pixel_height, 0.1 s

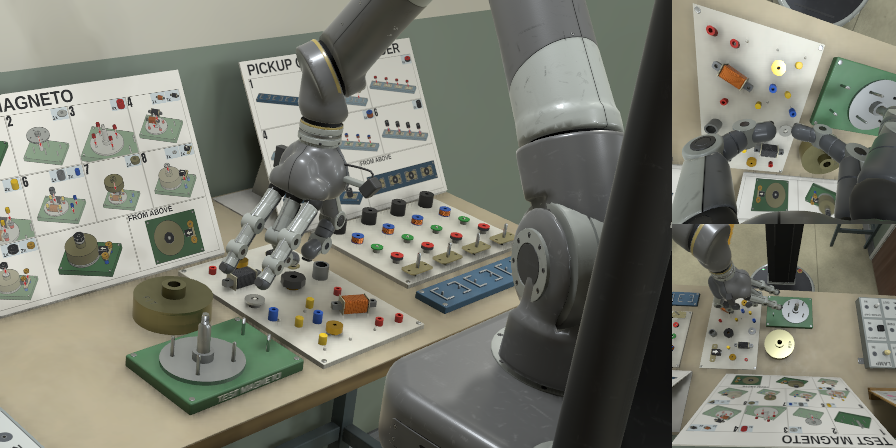R 27 686 1418, -5 100 -7, -57 -8 -81, 18, tips 0 -22 158, 30 125 157, 0 19 160, -30 124 157. Camera 778, 5 40 91, 99 -11 0

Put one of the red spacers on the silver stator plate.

R323249089499534502501t500500500i500500500m500500500r500500500
